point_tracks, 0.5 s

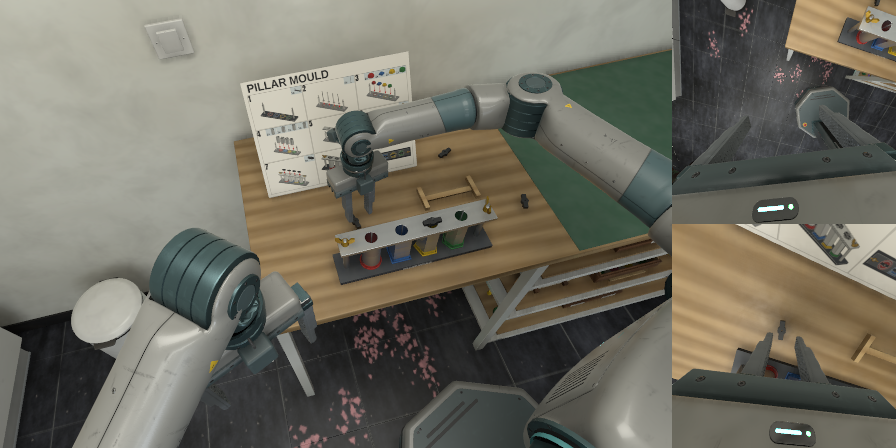R 56 -30 1024, 6 56 83, 90 -40 20, 42. L -94 189 562, 5 55 83, 79 -53 31, 128. Base. Camera 897, -5 -55 -83
0: (356.7, 179.3, 0.925)
1: (346.5, 215.8, 1.018)
2: (368.8, 206.0, 1.030)
10: (244.9, 333.5, 0.463)
11: (309.6, 329.6, 0.585)
12: (217.4, 399.8, 0.540)
base: (0.000, 0.000, 0.000)

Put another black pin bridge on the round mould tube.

0: (353.5, 182.1, 0.938)
1: (343.3, 217.7, 1.032)
2: (365.2, 207.8, 1.045)
10: (245.2, 333.4, 0.463)
11: (310.0, 329.6, 0.585)
12: (217.8, 399.8, 0.540)
